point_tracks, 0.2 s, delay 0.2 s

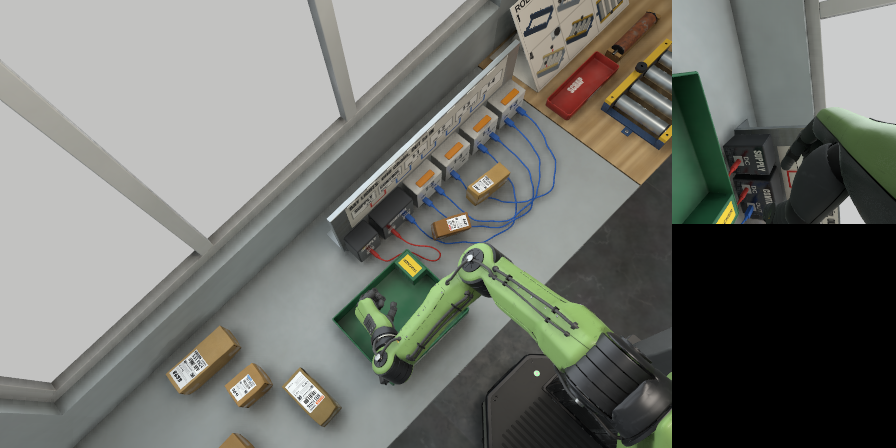R 115 186 1444, 44 -38 81, -83 -51 22, 25, tips 15 19 124, 15 75 125, 6 43 74, -10 40 66. Base. Camera 1621, -15 -33 -93
0: (362.1, 324.2, 1.347)
1: (389.6, 303.5, 1.439)
2: (374.2, 293.9, 1.449)
3: (0.015, 0.019, 0.124)
4: (0.015, 0.075, 0.125)
5: (0.006, 0.043, 0.074)
6: (-0.010, 0.040, 0.066)
base: (0.000, 0.000, 0.000)

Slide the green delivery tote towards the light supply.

0: (365.4, 328.0, 1.329)
1: (392.9, 305.9, 1.421)
2: (377.0, 296.2, 1.430)
3: (0.015, 0.020, 0.125)
4: (0.015, 0.074, 0.125)
5: (0.006, 0.044, 0.074)
6: (-0.010, 0.040, 0.065)
